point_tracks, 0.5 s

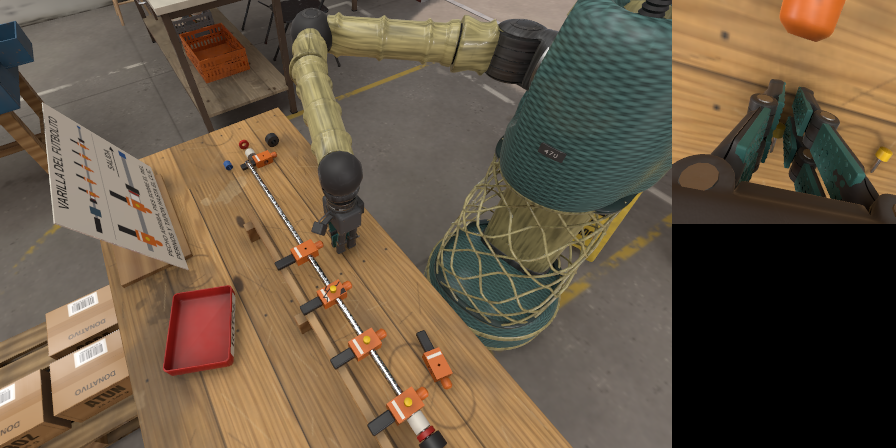R 18 43 861, 4 61 79, -51 -67 54, 11. Base. Camera 734, -4 -61 -79
0: (340.9, 209.3, 0.766)
1: (345.8, 245.0, 0.853)
2: (339.1, 236.1, 0.870)
base: (0.000, 0.000, 0.000)

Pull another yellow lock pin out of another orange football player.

0: (341.2, 211.2, 0.771)
1: (348.0, 249.2, 0.853)
2: (337.5, 235.2, 0.880)
